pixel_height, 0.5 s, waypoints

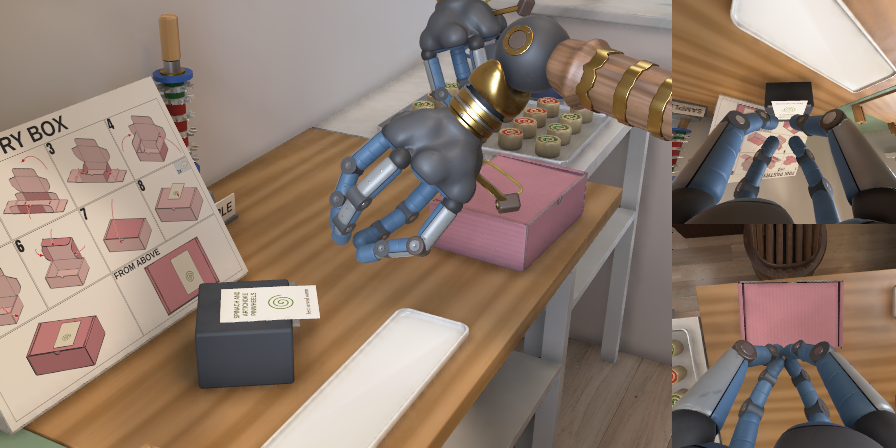R 217 481 1374, 25 94 -22, -96 21 -19, 6, tips 0 -13 178, 12 0 177, 0 13 177, -12 0 177. L 19 491 992, -68 74 -4, 56 48 -68, 29, tips 0 25 179, 25 0 179, 0 -24 179, -24 0 179. Base. Camera 647, 0 43 90, 100 1 0

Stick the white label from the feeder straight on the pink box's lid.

R478115165503498496503t500498501i502500501m500501502r498500501 L344235160501496505501t500500500i501500500m500500500r500500500 B500500500
